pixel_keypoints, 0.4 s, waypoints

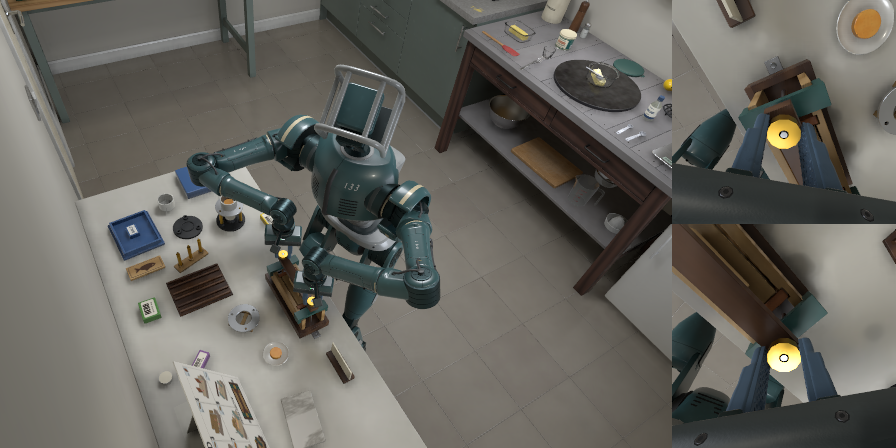R -170 96 1604, -9 64 77, -100 -5 -7, 29. L -72 232 1503, -9 64 76, -99 -13 0, 29. Base. Camera 1449, 9 -64 -76

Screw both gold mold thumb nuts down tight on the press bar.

R447508499450548493443537506 L477580500472607506478620494 B500500500
